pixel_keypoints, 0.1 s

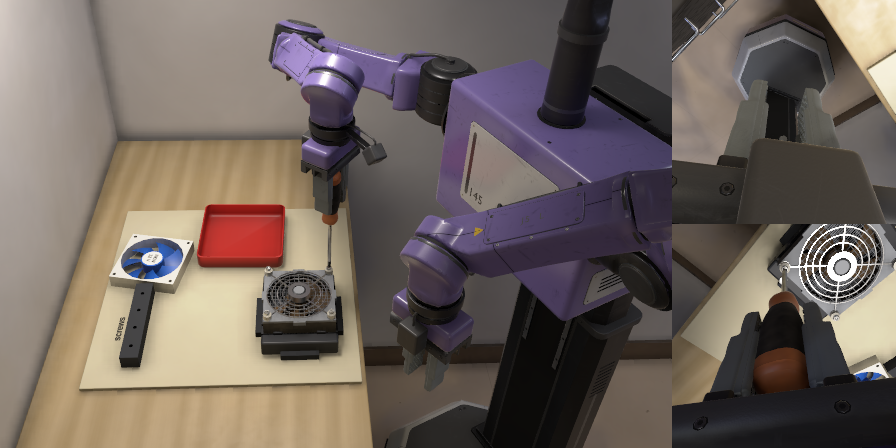R -9 -40 1172, -2 76 64, -55 53 -65, 30. L 117 196 967, -2 77 64, -68 -48 56, 27. Camera 948, 2 -77 -64

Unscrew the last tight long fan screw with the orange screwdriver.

R495367498506455490483464506 L596624500573702500599732500
